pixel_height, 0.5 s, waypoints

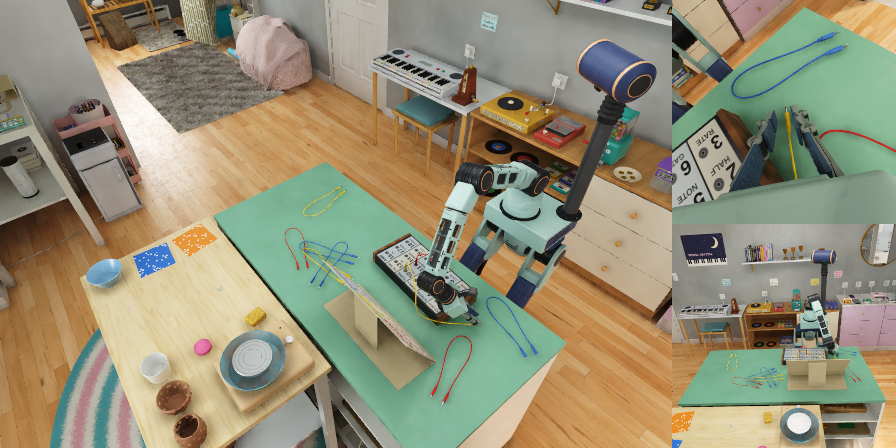R 406 1297 874, 62 78 6, 9 0 -100, 27. Base. Camera 1342, -4 68 73, 100 6 0

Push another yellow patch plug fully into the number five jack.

R472320023501501486500 B500500500
